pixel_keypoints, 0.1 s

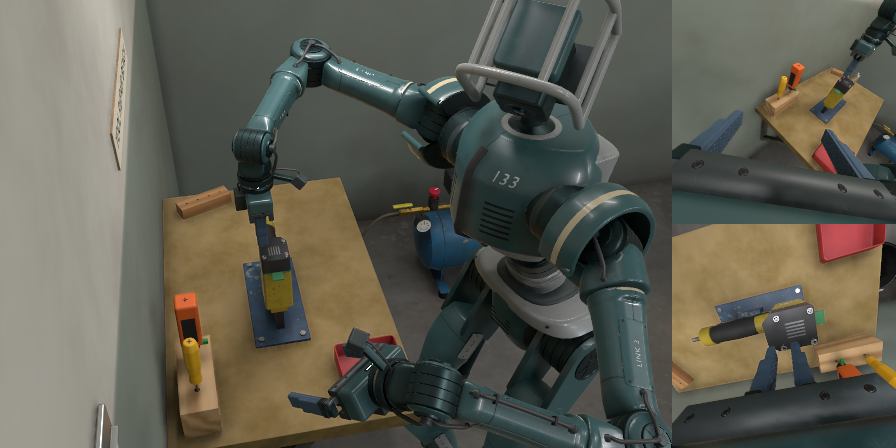R -150 22 1453, 2 79 61, 20 59 -78, 20. L -16 218 1049, -66 6 75, 64 -48 60, 110. Base. Camera 1147, -1 -79 -61

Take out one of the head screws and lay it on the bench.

R420446503 L546735500 B500500500
